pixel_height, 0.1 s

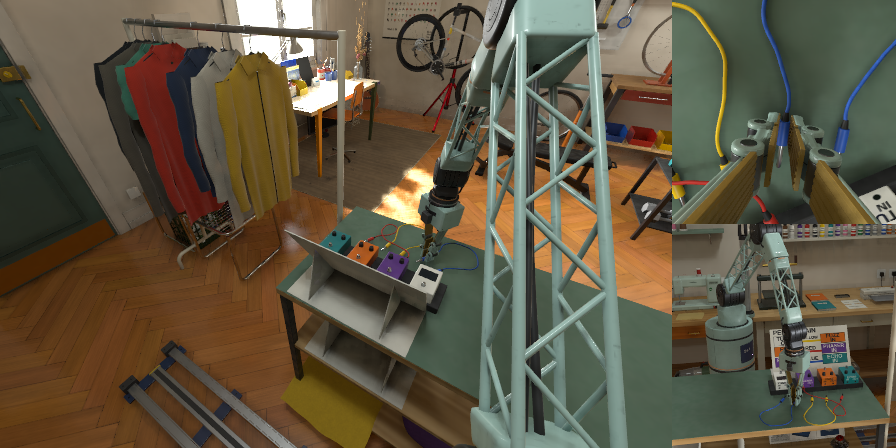R 338 747 761, 0 100 0, 41 0 -91, 11. Base. Camera 777, 0 62 78, 100 0 0

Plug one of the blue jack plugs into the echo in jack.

R428247062500500500489 B500500500
